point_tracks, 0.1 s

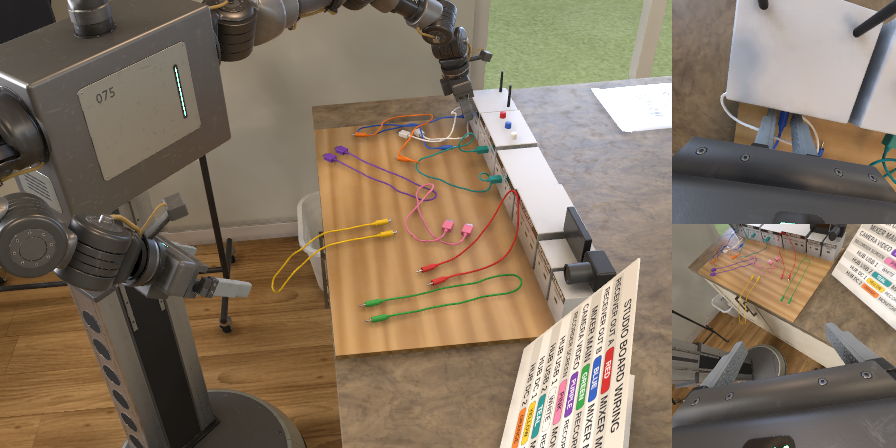R -172 65 1021, 54 16 82, 73 39 -56, 110. L 344 -291 1904, 32 74 60, 7 61 -79, 21. Base. Camera 1028, -6 -79 -62
0: (148.0, 259.7, 0.922)
1: (184.0, 250.7, 1.057)
2: (243.1, 289.7, 0.985)
10: (456.0, 72.9, 1.832)
11: (467.5, 116.0, 1.888)
12: (464.2, 108.4, 1.920)
base: (0.000, 0.000, 0.000)

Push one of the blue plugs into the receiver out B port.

0: (148.2, 259.6, 0.922)
1: (184.2, 250.6, 1.057)
2: (243.3, 289.6, 0.985)
10: (455.9, 72.7, 1.832)
11: (467.7, 116.3, 1.885)
12: (464.0, 107.7, 1.921)
base: (0.000, 0.000, -0.001)
